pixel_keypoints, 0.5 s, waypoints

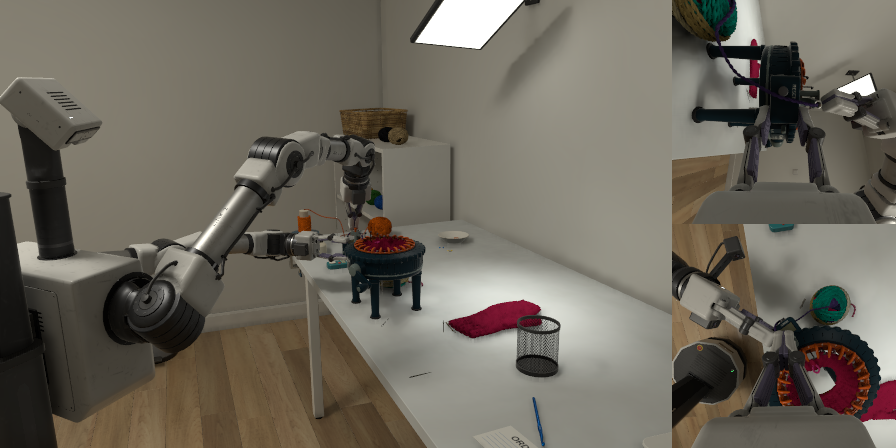R 46 -2 1584, -3 81 59, 98 -8 16, 0. L 20 66 1599, 91 6 -41, -5 -97 -24, 34. Camera 582, -4 -97 -24

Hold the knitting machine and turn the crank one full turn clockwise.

R520439500514497499521496499 L467530500506524502507545499
